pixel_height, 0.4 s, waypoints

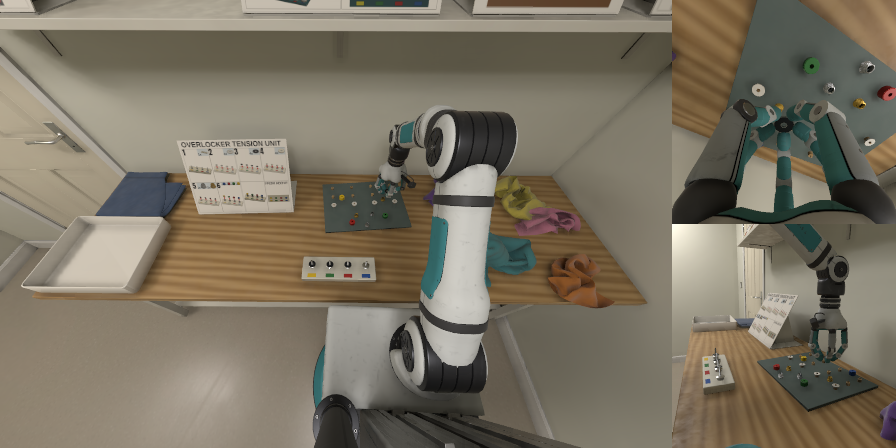R 214 684 636, 0 100 1, -93 0 38, 23, tips 0 -19 146, 18 -6 146, 11 16 146, -11 15 146, -18 -7 146. Camera 782, 0 83 56, 100 0 0

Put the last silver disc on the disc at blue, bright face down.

R379216099499500500485t500502499i497501499m498498499r502497498l504501498
